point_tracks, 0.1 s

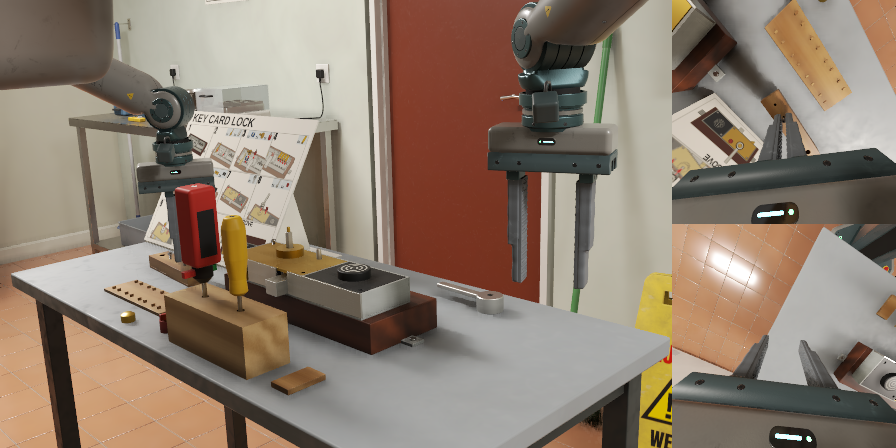R 240 55 871, 5 97 24, -88 -7 47, 56. L -272 53 1385, 5 97 24, -98 9 -19, 8. Base. Camera 417, -5 -97 -24
0: (550.4, 166.3, 0.842)
1: (583.6, 275.2, 0.853)
2: (515.0, 268.3, 0.889)
10: (176.1, 186.7, 1.356)
11: (174.6, 253.4, 1.382)
12: (190.4, 251.8, 1.388)
base: (0.000, 0.000, 0.000)

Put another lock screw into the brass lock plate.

0: (550.3, 166.1, 0.842)
1: (583.3, 275.1, 0.853)
2: (514.7, 268.1, 0.889)
10: (179.4, 171.3, 1.337)
11: (180.0, 239.1, 1.363)
12: (191.5, 238.0, 1.367)
